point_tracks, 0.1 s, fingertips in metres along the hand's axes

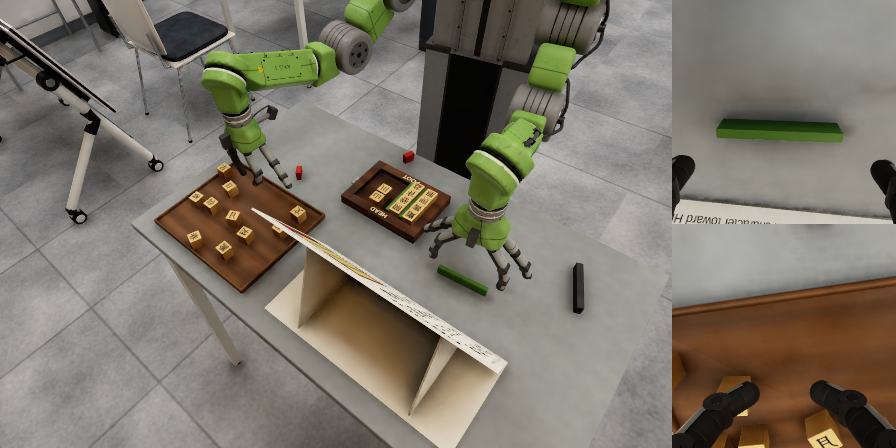R -187 -121 1035, 8 63 77, 68 53 -51, 126, tips 18 -101 129, 18 104 128, -18 25 147, -18 -25 147. L 257 72 852, 6 63 77, 83 40 -40, 126, tips 18 99 131, 18 -103 128, -18 -67 147, -18 67 147. Base. Camera 782, -6 -63 -77
0: (241.6, 129.8, 0.942)
1: (236.4, 156.3, 1.072)
2: (273.4, 186.1, 0.998)
3 thumb: (0.018, -0.101, 0.129)
4 index: (0.018, 0.104, 0.128)
5 middle: (-0.018, 0.025, 0.147)
6 ring: (-0.018, -0.025, 0.147)
10: (481.4, 220.6, 0.759)
11: (506.9, 277.8, 0.823)
12: (434.6, 244.4, 0.881)
13 thumb: (0.018, 0.099, 0.131)
14 index: (0.018, -0.103, 0.128)
15 middle: (-0.018, -0.067, 0.147)
16 ring: (-0.018, 0.067, 0.147)
base: (0.000, 0.000, 0.000)

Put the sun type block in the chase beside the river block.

0: (223.2, 130.2, 0.953)
1: (219.8, 156.4, 1.083)
2: (254.3, 186.7, 1.008)
3 thumb: (0.018, -0.099, 0.131)
6 ring: (-0.018, -0.024, 0.147)
10: (481.3, 220.6, 0.759)
11: (506.9, 277.8, 0.823)
12: (434.5, 244.5, 0.881)
15 middle: (-0.018, -0.067, 0.146)
16 ring: (-0.018, 0.068, 0.147)
